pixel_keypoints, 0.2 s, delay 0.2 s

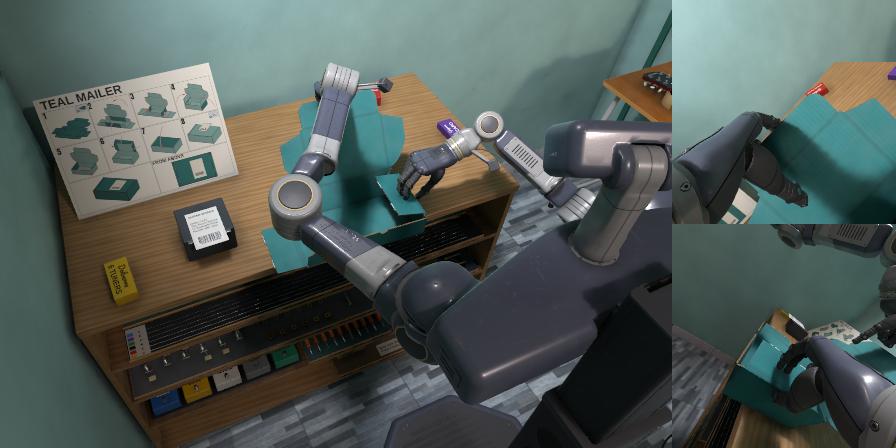R 188 -74 1307, -39 71 58, -85 -3 -53, 29, tips 15 25 124, 24 68 125, 7 68 125, -10 40 66, -21 39 60. L 4 -271 1301, -3 52 85, 11 85 -52, 96, tips 15 12 123, 23 -108 123, 6 -107 125, -10 -40 66, -22 -39 60. Base. Camera 1839, 1 -66 -75

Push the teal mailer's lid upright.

R599397501581456500569454503t500500500m499499501r500500500l500501500 L516288439515373442510322444t500499500i500502501m500500500r500500500l500500500 B500500500
